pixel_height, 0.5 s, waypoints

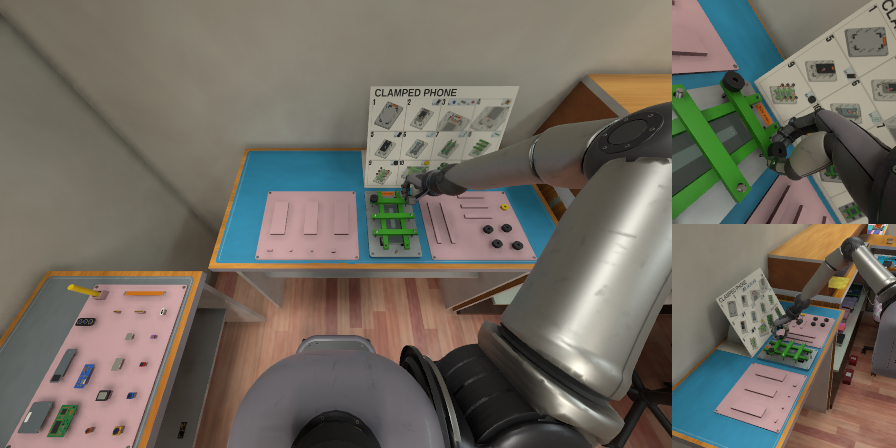R 220 548 424, -1 100 -2, -23 1 97, 17, tips 9 23 104, 20 50 104, 4 54 105, -8 35 47. Base. Head 0 59. Camera 603, 0 86 52, 100 0 0

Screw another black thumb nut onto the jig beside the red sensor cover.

R408196056501543498499t501500500i500501501m500501500r500500500 B500500500
